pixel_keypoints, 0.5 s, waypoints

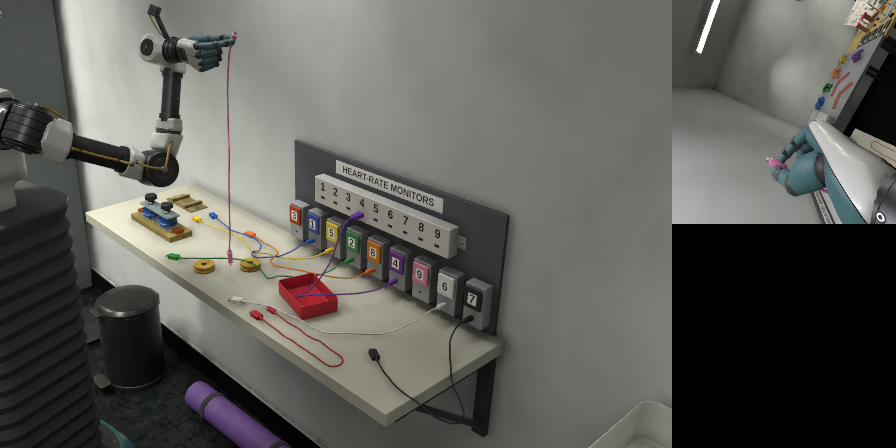R -259 -444 1760, 98 -20 0, 11 51 -85, 0, tips 19 36 124, 16 57 125, 7 45 63, -10 43 56, -22 42 50. Base. Camera 1829, 1 -91 -41

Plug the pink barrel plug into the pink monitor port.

R347259508396250503394255499t503528487i506472485m500500501r500500500l501500500 B500500500
